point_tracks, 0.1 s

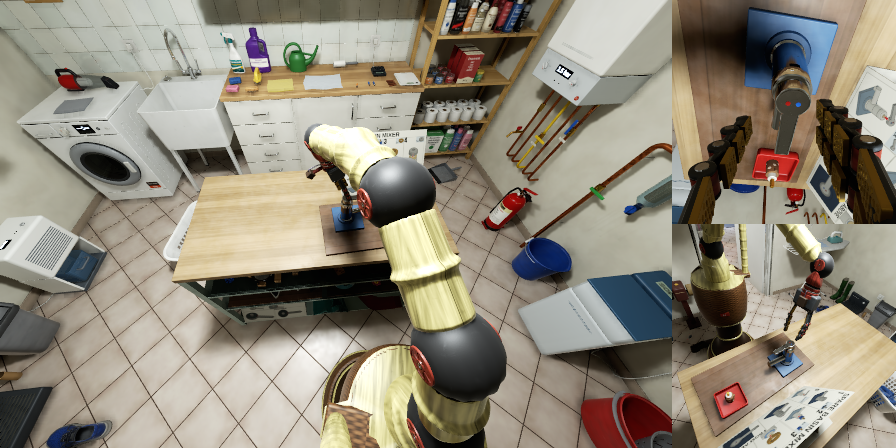R 36 -131 902, 32 43 84, -35 -77 53, 61. Camera 1736, 0 -58 -81
0: (334.4, 171.0, 0.801)
1: (347.9, 197.1, 0.881)
2: (340.4, 183.0, 0.924)

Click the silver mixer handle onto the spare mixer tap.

0: (337.3, 171.9, 0.771)
1: (352.1, 196.6, 0.857)
2: (340.2, 183.7, 0.896)
